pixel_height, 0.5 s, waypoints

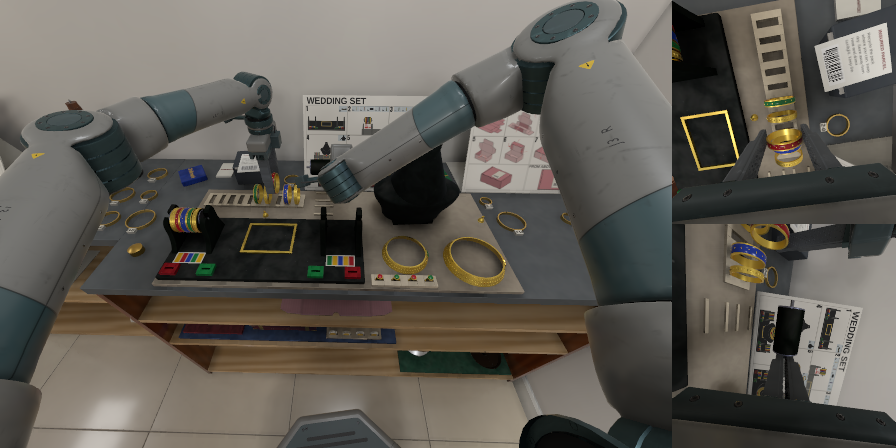R 15 400 608, 2 47 88, 1 -88 47, 4. L -192 459 618, 0 100 0, 3 0 100, 62. Base. Head -6 46. Camera 549, 0 72 69, 100 0 0

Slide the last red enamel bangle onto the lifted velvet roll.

R340167149500500500496 L290165148500500500495 B500500500
